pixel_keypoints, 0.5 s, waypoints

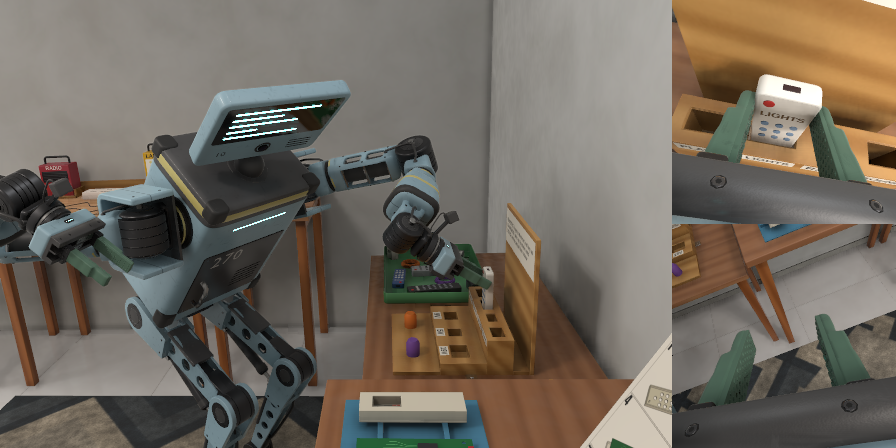R -366 77 933, 80 60 -5, -27 29 -92, 50. L 328 121 1265, 87 49 8, -8 30 -95, 46. Base. Camera 643, -5 -96 -29

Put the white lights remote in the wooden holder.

R223503500 L599550504646595508642581499 B500500500
